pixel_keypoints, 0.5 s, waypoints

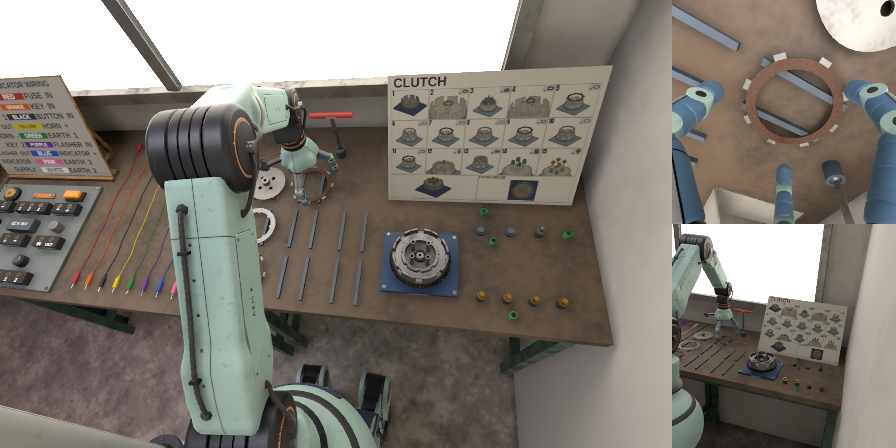R -69 -116 956, 18 47 86, 16 -88 45, 119, tips 0 -67 147, 59 33 147, -59 34 147. Base. Camera 810, -18 -47 -87

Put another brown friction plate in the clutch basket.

R460390512467468510477400512t500500500i500500500m500500500 B500500500
